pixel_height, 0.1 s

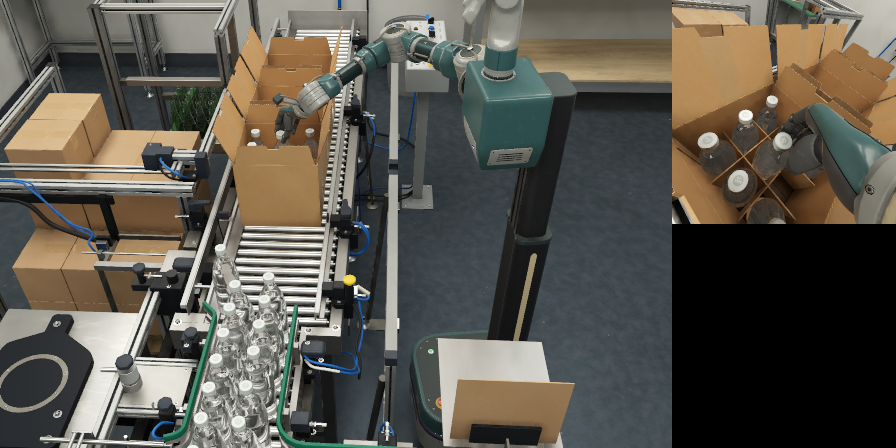R -205 1161 1793, -31 94 -12, -37 0 93, 17, tips 13 32 124, 22 65 125, 4 64 124, -13 61 121, -28 63 109. Base. Camera 1436, -2 65 76, 100 3 0

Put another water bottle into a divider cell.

R283143248500500500485t506527488i498479491m500492497r500500500l500500500 B500500500
